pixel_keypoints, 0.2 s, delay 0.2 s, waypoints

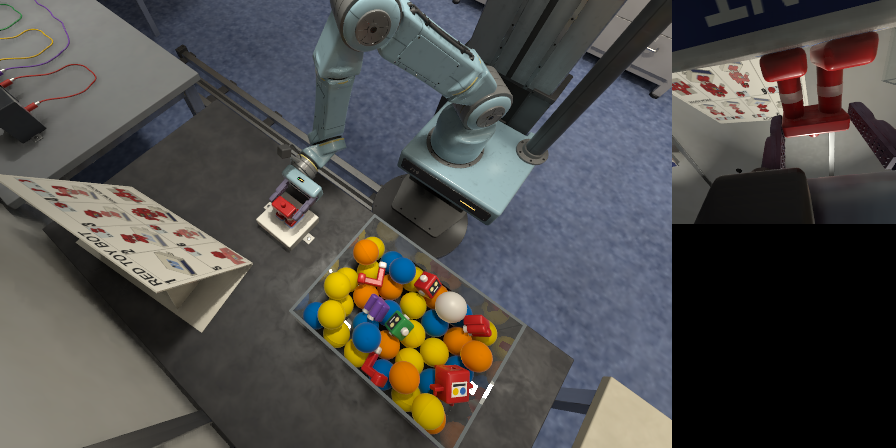R -144 -60 766, -63 76 -16, 77 59 -23, 64. Base. Camera 763, 1 -41 -91

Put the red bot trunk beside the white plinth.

R481397410433443432462476421 B500500500
